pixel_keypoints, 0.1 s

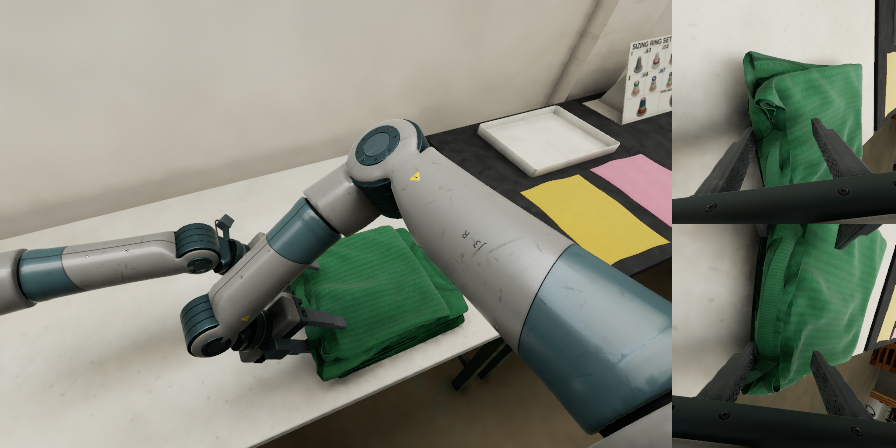R -22 223 663, 62 30 73, 68 -66 -30, 75. L -79 121 757, 62 30 72, 68 -66 -31, 75. Base. Head 0 48. Camera 737, 0 -67 -75

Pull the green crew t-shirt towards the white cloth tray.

R439657487468683489500644490 L420558485474556488447595487 B500500500
